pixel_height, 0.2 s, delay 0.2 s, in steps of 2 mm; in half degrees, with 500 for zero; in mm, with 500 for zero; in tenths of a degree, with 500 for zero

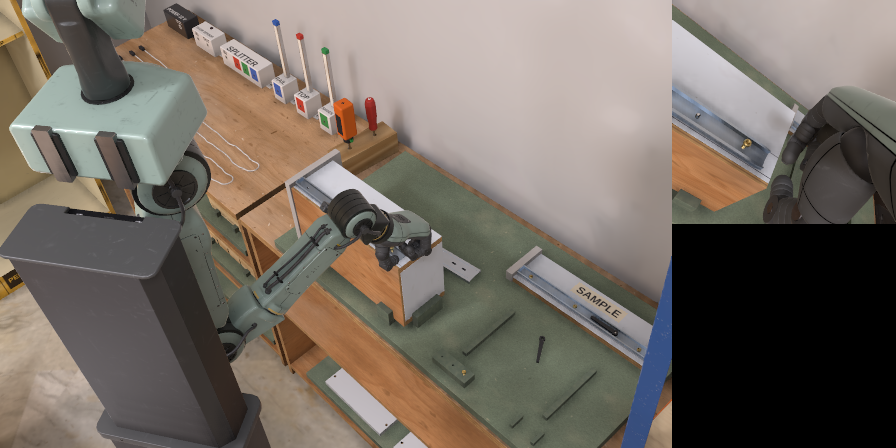R -19 1231 1079, -1 100 -3, 77 3 63, 6, tips 22 37 128, 24 73 130, 8 52 89, -14 48 80. Base. Camera 2252, -9 71 69, 99 13 0

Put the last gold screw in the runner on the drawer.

R428300477499500498498t500502500i500501500m500500500r501500500
